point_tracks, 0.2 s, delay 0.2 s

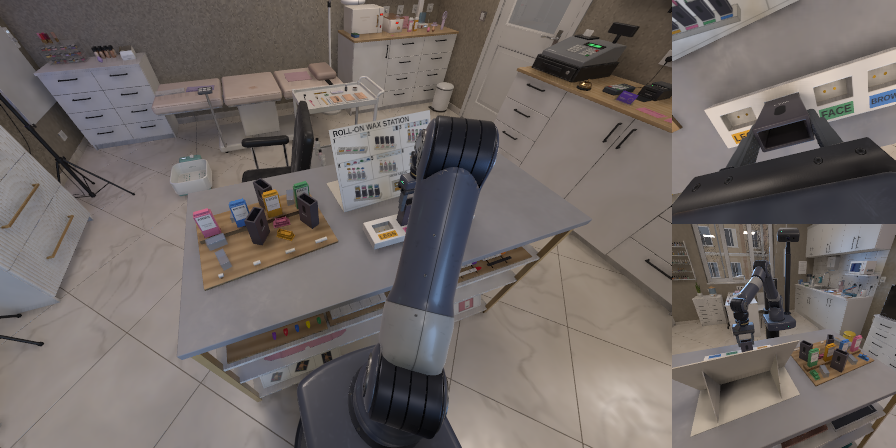R 252 -65 847, 0 67 74, 95 -23 21, 66. Base. Head -18 48. Camera 1575, 0 -67 -74
0: (419.5, 174.2, 0.758)
1: (399.1, 206.2, 0.838)
2: (421.8, 200.6, 0.856)
base: (0.000, 0.000, 0.000)
head: (-0.322, 0.831)

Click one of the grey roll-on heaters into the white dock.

0: (419.6, 174.2, 0.757)
1: (397.6, 206.8, 0.836)
2: (423.5, 200.4, 0.857)
